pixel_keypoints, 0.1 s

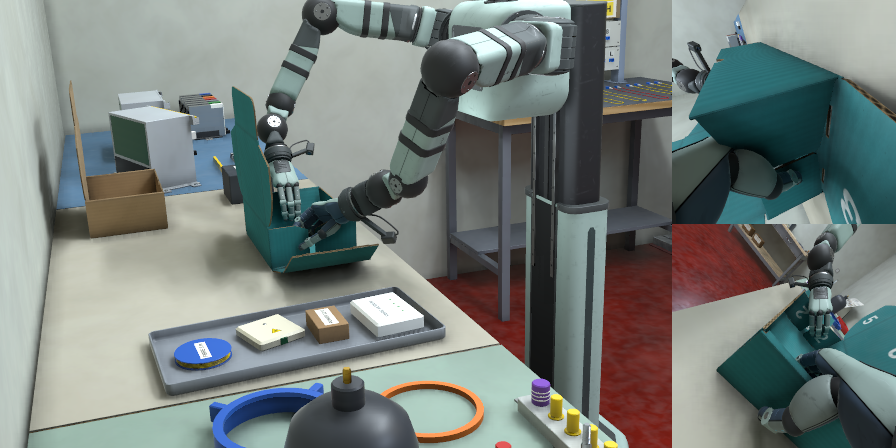R -96 -25 1805, 8 97 23, 23 20 -95, 42, tips 13 18 104, 17 73 106, 3 72 105, -10 79 102. L -65 39 1578, -71 70 -7, 38 30 -87, 0, tips 13 -33 104, 18 -43 105, 4 -43 106, -11 -44 103. Base. Camera 537, -5 -95 -29

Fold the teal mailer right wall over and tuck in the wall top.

R452404494453478498457489503t500502499i500498500m500494500r500499500 L512472502469539499465532503t502479491i498508496m500507496r501505498 B500500500
